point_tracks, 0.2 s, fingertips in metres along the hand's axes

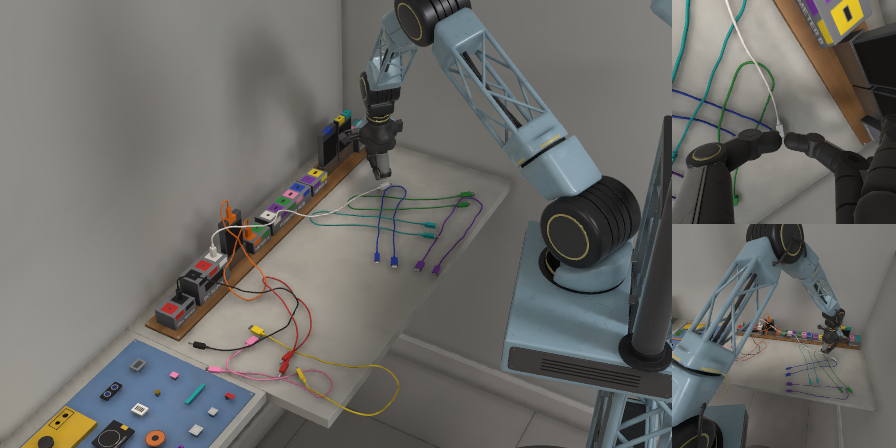R 103 -143 2470, -1 67 74, -29 -71 64, 2, tips 0 -15 157, 30 123 158, 0 10 159, -30 123 158. Base. Camera 2290, -2 -79 -61
0: (376.3, 134.0, 2.381)
1: (375.8, 170.9, 2.463)
2: (373.1, 165.3, 2.477)
3 thumb: (0.000, -0.015, 0.157)
4 index: (0.030, 0.123, 0.158)
5 middle: (0.000, 0.010, 0.159)
6 ring: (-0.030, 0.123, 0.158)
base: (0.000, 0.000, 0.000)

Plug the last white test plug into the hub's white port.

0: (378.1, 135.1, 2.388)
1: (378.6, 174.2, 2.465)
2: (373.9, 164.2, 2.489)
3 thumb: (0.000, -0.023, 0.158)
4 index: (0.030, 0.125, 0.156)
5 middle: (0.000, 0.019, 0.161)
6 ring: (-0.030, 0.125, 0.156)
